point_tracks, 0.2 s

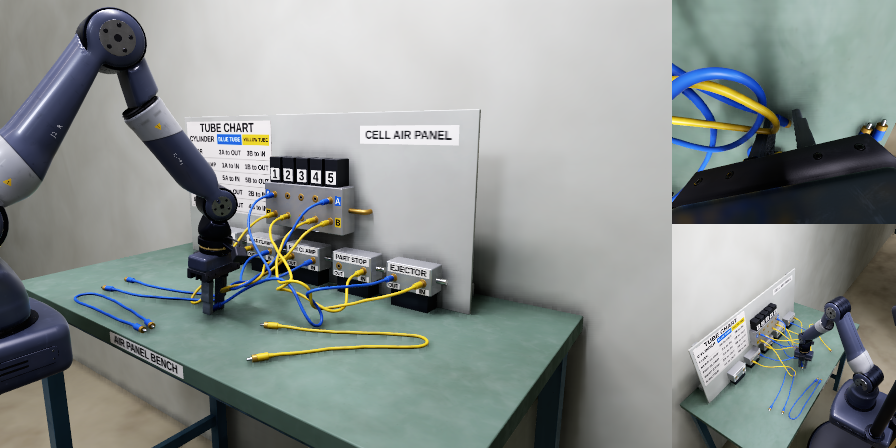R -259 173 1037, -8 97 24, -45 18 -88, 26. Base. Camera 390, -1 -98 -20
0: (214.1, 250.5, 1.009)
1: (219.9, 301.2, 1.057)
2: (205.3, 308.2, 1.017)
base: (0.000, 0.000, 0.000)

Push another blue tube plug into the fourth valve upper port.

0: (211.8, 251.3, 1.002)
1: (217.6, 302.3, 1.051)
2: (202.8, 309.4, 1.010)
